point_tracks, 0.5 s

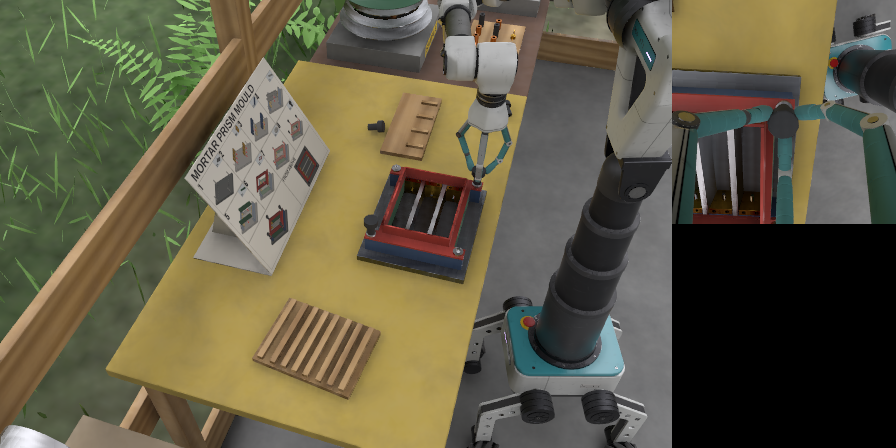R 325 -119 1515, 4 67 75, 70 51 -50, 24, tips 0 -19 198, 16 9 199, -15 10 199. Base. Camera 1166, -4 -67 -74
0: (484.8, 129.7, 1.426)
1: (470.3, 165.8, 1.526)
2: (486.1, 175.1, 1.504)
3: (0.000, -0.019, 0.198)
4: (0.016, 0.009, 0.199)
5: (-0.015, 0.010, 0.199)
base: (0.000, 0.000, 0.000)

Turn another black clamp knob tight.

0: (484.8, 130.1, 1.425)
1: (475.2, 164.7, 1.528)
2: (481.3, 176.9, 1.501)
3: (0.000, 0.008, 0.189)
4: (-0.019, -0.010, 0.182)
5: (0.016, -0.015, 0.182)
